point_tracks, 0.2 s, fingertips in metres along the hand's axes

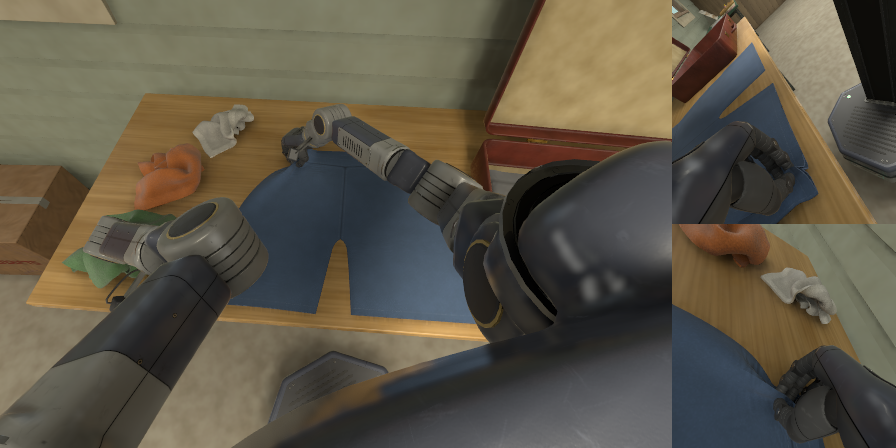R -108 -171 886, -1 49 87, -78 -55 30, 1, tips 16 44 120, 21 59 123, 4 62 123, -13 61 122, -28 63 109. L -264 148 702, 1 49 87, -100 -5 4, 0, tips 17 -46 121, 21 -60 126, 4 -56 125, -13 -53 122, -27 -53 109. Base. Head -29 60. Camera 1500, 0 -50 -87
0: (292.3, 130.7, 0.782)
1: (299.8, 164.4, 0.883)
2: (294.2, 160.7, 0.890)
3 thumb: (0.016, 0.044, 0.120)
4 index: (0.021, 0.059, 0.123)
5 middle: (0.004, 0.062, 0.123)
6 ring: (-0.013, 0.061, 0.122)
7 little: (-0.028, 0.063, 0.109)
10: (196.1, 269.6, 0.597)
11: (212.9, 288.6, 0.702)
12: (221.7, 289.2, 0.701)
13 thumb: (0.017, -0.046, 0.121)
14 index: (0.021, -0.060, 0.126)
15 middle: (0.004, -0.056, 0.125)
16 ring: (-0.013, -0.053, 0.122)
17 little: (-0.027, -0.053, 0.109)
base: (0.000, 0.000, 0.000)
head: (-0.497, 1.051)

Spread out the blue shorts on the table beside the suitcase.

0: (293.0, 132.5, 0.786)
1: (300.5, 165.9, 0.887)
2: (295.3, 162.5, 0.893)
3 thumb: (0.017, 0.058, 0.114)
4 index: (0.020, 0.049, 0.120)
5 middle: (0.004, 0.057, 0.122)
6 ring: (-0.013, 0.060, 0.122)
7 little: (-0.028, 0.061, 0.109)
10: (196.4, 269.8, 0.599)
11: (212.9, 288.8, 0.704)
12: (221.7, 289.4, 0.703)
13 thumb: (0.018, -0.063, 0.112)
14 index: (0.020, -0.042, 0.118)
15 middle: (0.005, -0.049, 0.121)
16 ring: (-0.012, -0.052, 0.121)
head: (-0.496, 1.052)
